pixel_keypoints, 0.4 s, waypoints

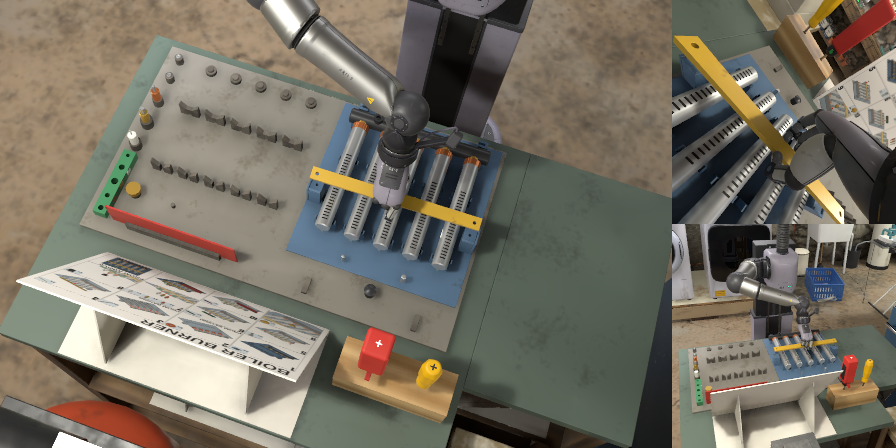R 100 -43 1387, 4 18 98, -28 94 -17, 9, tips 15 24 90, 15 54 92, 6 37 53, -8 36 47. Base. Camera 1344, 3 -39 -92

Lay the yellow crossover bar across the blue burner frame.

R561443506561459504557474506t500509496i502491495m500500501r500500500 B500500500
